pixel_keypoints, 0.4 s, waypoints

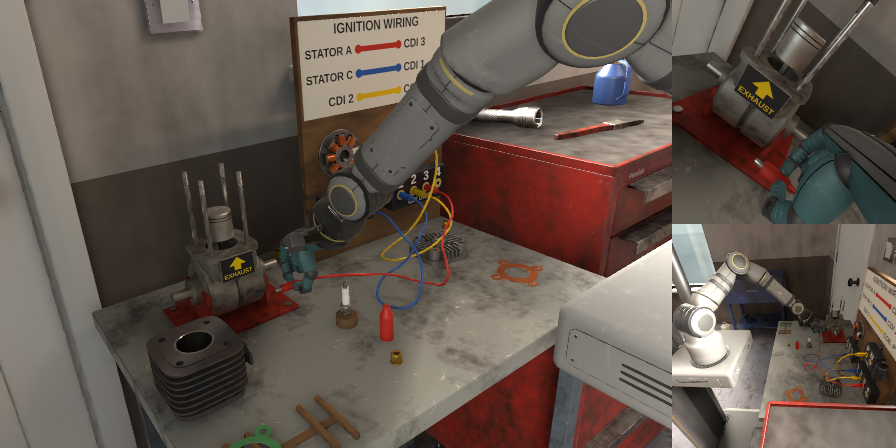R -60 94 778, -12 92 37, -53 -37 76, 1, tips 15 29 89, 15 47 91, 6 37 53. Base. Camera 440, -5 -92 -39

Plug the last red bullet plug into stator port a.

R508421499486533515486524513t502516491i504484489m500500500 B500500500
